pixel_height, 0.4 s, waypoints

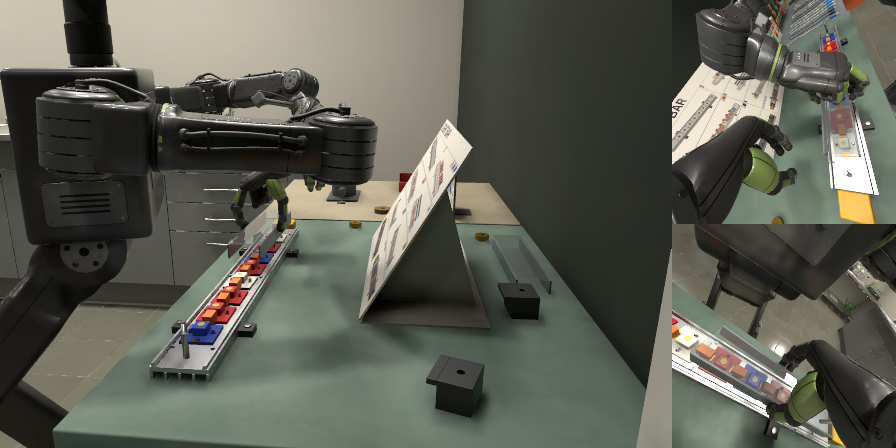R -144 290 1009, 1 100 0, -99 1 13, 53, tips 16 12 124, 24 80 126, 7 80 125, -10 43 56, -22 41 51. L -54 235 1143, -1 100 2, -39 -2 92, 26, tips 15 -27 124, 24 -67 126, 6 -68 125, -10 -40 66, -22 -39 60. Base. Camera 368, 0 28 96, 100 0 0

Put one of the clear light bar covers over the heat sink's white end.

R261225074500500500485t501513499i499494500m500493499r500499500l501499500 L310181134500500500501t500500500i500499500m500500500r500499500l500500500 B500500500
